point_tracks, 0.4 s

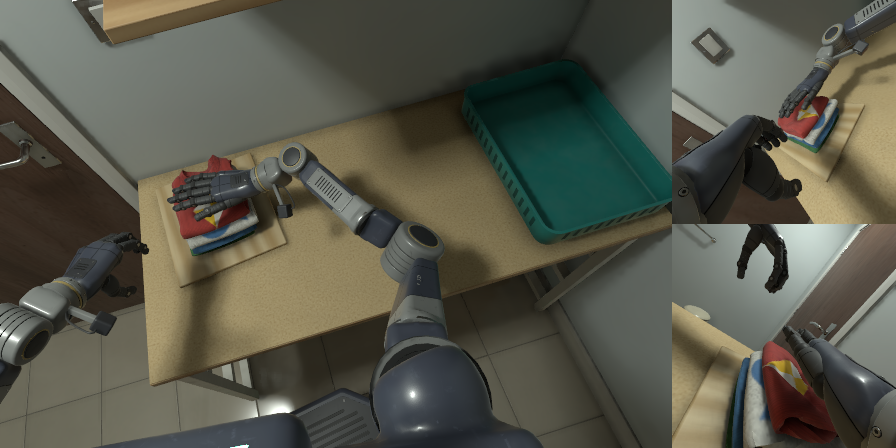R -268 -23 941, -46 50 74, -87 -9 -48, 30, tips 57 104 74, 27 143 97, 5 153 102, -18 145 98, -40 123 85. L -381 86 779, 13 22 97, -14 97 -20, 60, tips 15 -9 124, 21 -84 126, 4 -85 125, -13 -85 122, -28 -88 109. Base. Camera 1687, -9 -46 -88
0: (232.7, 183.2, 0.853)
1: (229.0, 213.9, 0.953)
2: (207.2, 211.7, 0.929)
3: (0.057, 0.104, 0.074)
4: (0.027, 0.143, 0.097)
5: (0.005, 0.153, 0.102)
6: (-0.018, 0.145, 0.098)
7: (-0.040, 0.123, 0.085)
10: (89.6, 260.3, 0.663)
11: (129.5, 289.7, 0.771)
12: (139.6, 247.7, 0.787)
13: (0.015, -0.009, 0.124)
14: (0.021, -0.084, 0.126)
15: (0.004, -0.085, 0.125)
16: (-0.013, -0.085, 0.122)
17: (-0.028, -0.088, 0.109)
base: (0.000, 0.000, 0.000)

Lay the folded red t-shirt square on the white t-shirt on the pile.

0: (230.0, 187.0, 0.859)
1: (225.7, 217.3, 0.958)
2: (204.2, 215.7, 0.933)
3: (0.054, 0.104, 0.074)
5: (0.005, 0.153, 0.103)
6: (-0.018, 0.145, 0.097)
10: (92.8, 266.5, 0.662)
11: (131.9, 295.3, 0.770)
12: (142.4, 252.1, 0.786)
14: (0.021, -0.085, 0.126)
16: (-0.013, -0.086, 0.122)
